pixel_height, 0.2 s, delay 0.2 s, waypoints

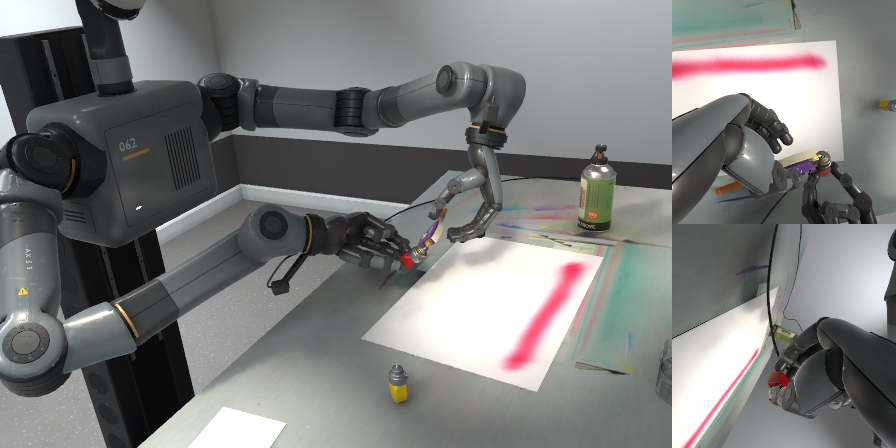R 62 433 835, 88 37 -29, 32 -1 95, 17, tips 17 31 123, 25 65 124, 6 65 124, -14 43 57. L 144 387 857, -79 59 -13, -61 -77 18, 31, tips 17 -23 124, 26 -70 125, 6 -70 125, -15 -71 121. Camera 545, -4 40 92, 100 9 0

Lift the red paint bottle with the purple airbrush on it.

R398259111500500500485t505531487i499484495m500485494r500500500 L432235141500500500501t500500500i500500500m500500500r500500500
